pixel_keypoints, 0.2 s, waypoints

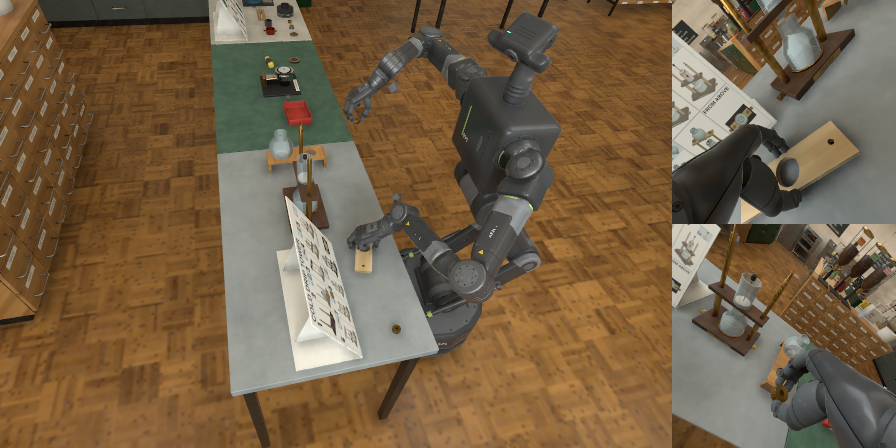R 78 -391 1469, -6 66 75, -98 12 -18, 18, tips 15 30 124, 24 63 125, 6 63 125, -10 43 56, -22 42 51. L 97 77 1376, -6 65 75, 100 9 0, 52, tips 15 -13 124, 24 -79 125, 6 -80 125, -10 -40 61, -21 -40 55. Base. Camera 1101, 6 -65 -76

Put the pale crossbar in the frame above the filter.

R523298500523341499517342501t501510497i500496499m500495498r500500500l501498501 L529469470533507472517504472t503464490i499520496m499518495r500499496l500499497 B500500500
